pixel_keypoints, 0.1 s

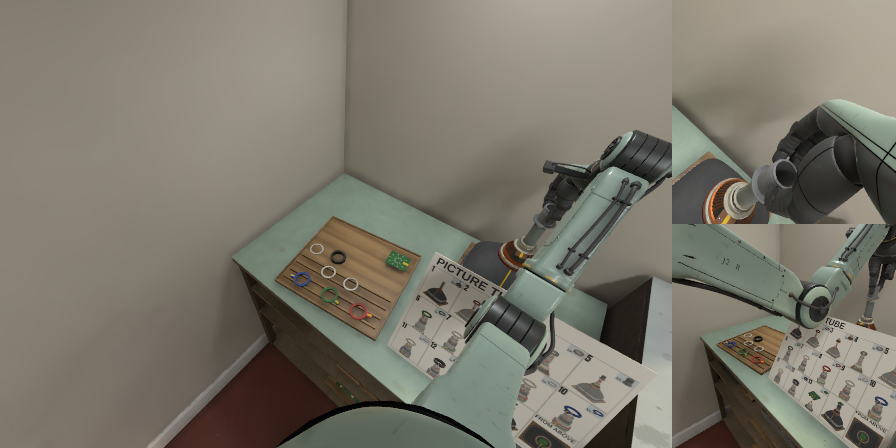R 515 -31 711, 1 68 73, 50 -64 58, 28, tips 20 31 148, 30 78 149, 8 77 149, -14 52 67. Base. Camera 819, 0 -69 -72

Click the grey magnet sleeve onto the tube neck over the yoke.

R738425516710492520712479507t501519495i499490497m500490496r500499500 B500500500
